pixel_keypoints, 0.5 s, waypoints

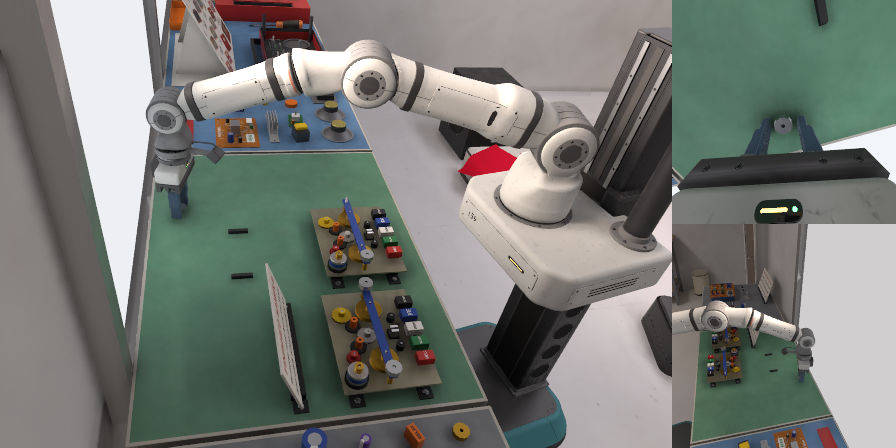R -330 -38 1127, -10 77 63, -6 63 -77, 37. Base. Camera 730, 10 -77 -63

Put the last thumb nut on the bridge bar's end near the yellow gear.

R339400500346468487343476513 B500500500
